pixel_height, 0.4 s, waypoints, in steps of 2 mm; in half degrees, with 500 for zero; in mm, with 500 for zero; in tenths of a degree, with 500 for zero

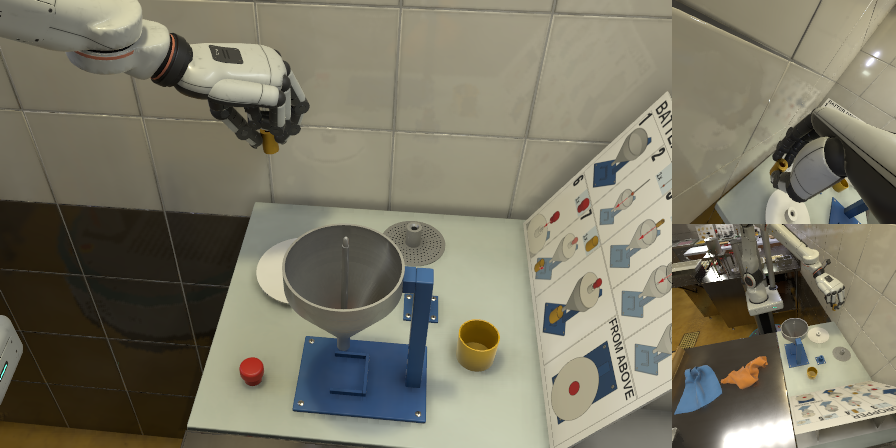R -104 577 839, 19 96 20, 94 -23 26, 14, tips 21 44 176, 34 80 178, 9 80 177, -14 59 80, -31 59 73. Base. Camera 1621, -1 67 74, 100 1 0

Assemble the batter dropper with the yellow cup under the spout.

R277120547499491501486t501514496i498493497m500493497r500502499l501500500 B500500500
